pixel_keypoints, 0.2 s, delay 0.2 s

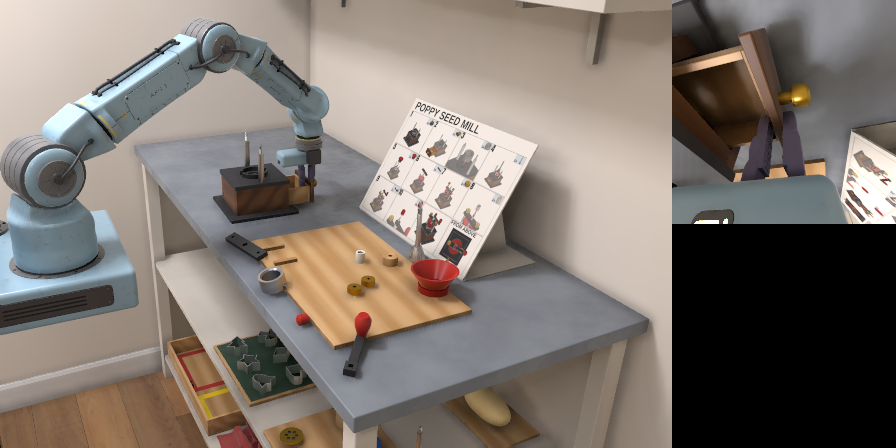R -68 -106 1698, -1 91 41, 91 -17 39, 12. Camera 644, 2 -92 -40

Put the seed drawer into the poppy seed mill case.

R462369495458439496466437493
